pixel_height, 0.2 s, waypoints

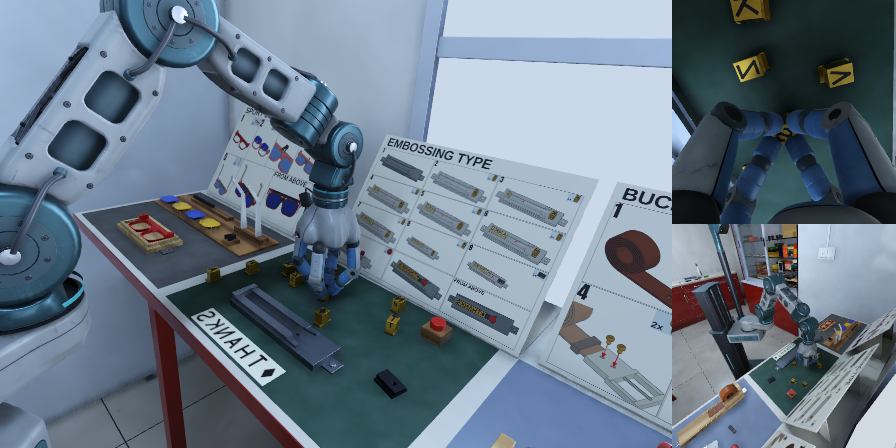R 4 373 618, 0 100 0, 96 0 -28, 11, tips 0 -15 156, 17 0 157, 0 15 156, -17 0 157. Base. Camera 401, 3 38 93, 100 -7 0

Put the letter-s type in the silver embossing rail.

R324277048500500500489t500509495i482500490m500484491r518500490 B500500500
